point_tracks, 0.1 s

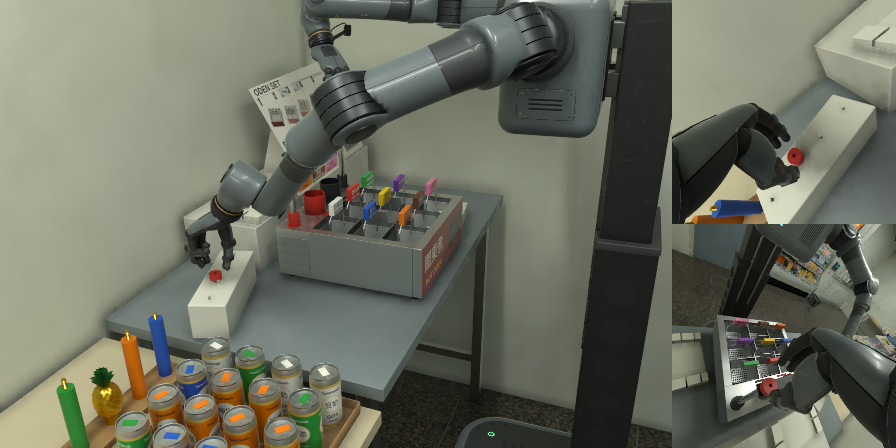R 7 -319 1645, 5 91 40, 35 36 -86, 38, tips 16 20 124, 26 75 125, 6 75 125, -13 40 66. L -257 78 1373, 5 91 40, 90 13 -41, 39, tips 17 -19 124, 26 -75 125, 6 -74 125, -13 -40 66. Base. Camera 741, -5 -91 -40
0: (335.6, 49.2, 1.597)
1: (333.9, 95.3, 1.671)
2: (342.1, 99.8, 1.620)
3: (0.016, 0.020, 0.124)
4: (0.026, 0.075, 0.125)
5: (0.006, 0.075, 0.125)
6: (-0.013, 0.040, 0.066)
10: (206.5, 207.4, 1.325)
11: (225.4, 261.9, 1.361)
12: (202.4, 257.6, 1.385)
13: (0.017, -0.019, 0.124)
14: (0.026, -0.075, 0.125)
15: (0.006, -0.074, 0.125)
16: (-0.013, -0.040, 0.066)
base: (0.000, 0.000, 0.000)

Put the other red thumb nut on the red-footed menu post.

0: (335.5, 49.4, 1.597)
1: (333.8, 95.4, 1.671)
2: (342.0, 99.9, 1.620)
3: (0.017, 0.020, 0.123)
10: (206.2, 208.9, 1.327)
11: (225.1, 263.3, 1.363)
12: (202.1, 258.9, 1.388)
13: (0.017, -0.018, 0.124)
15: (0.006, -0.075, 0.125)
